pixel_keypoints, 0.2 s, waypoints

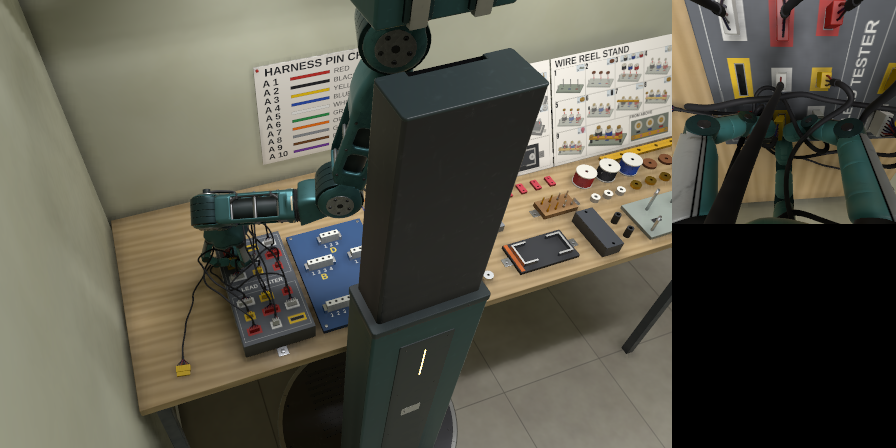R -242 92 1371, -1 71 70, -17 69 -70, 9, tips 0 -19 137, 7 4 137, -10 6 136. Base. Camera 1924, 2 -67 -75

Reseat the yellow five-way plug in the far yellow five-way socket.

R390506499398554498395564502t500507496i493496493m507496495
